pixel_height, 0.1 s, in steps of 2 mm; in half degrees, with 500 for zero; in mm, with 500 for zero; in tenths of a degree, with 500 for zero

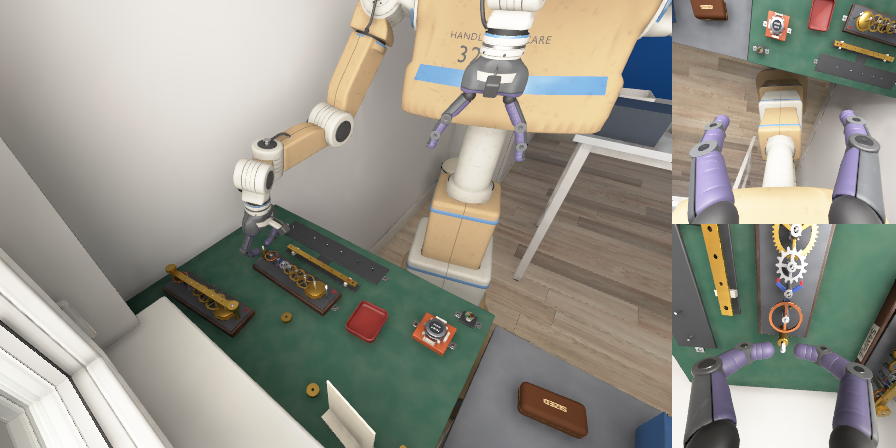R -205 565 579, -12 99 10, -57 1 -82, 20, tips 0 -18 130, 0 18 131. L 242 258 516, 0 100 0, -92 0 38, 126, tips 0 75 146, 0 -74 147. Base. Camera 1448, -2 64 77, 100 2 0

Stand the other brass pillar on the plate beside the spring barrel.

R260244451t500501500i500500500 L474146595
